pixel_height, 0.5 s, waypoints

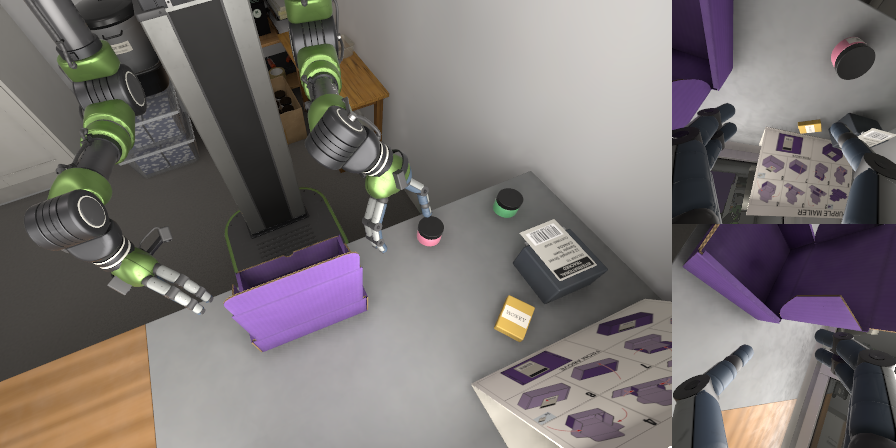R -303 579 233, 70 64 -32, 58 -77 -27, 68, tips 0 -43 145, 12 42 147, -12 42 146. L 83 578 375, 26 90 -36, 81 0 58, 106, tips 0 62 146, 12 -61 147, -12 -61 147. Base. Camera 753, -7 83 56, 100 8 0

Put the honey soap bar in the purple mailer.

R195305170501500501501t500500500i500500500m500501500 L403228172501500500501t500500500i500500500m500500500 B565498495
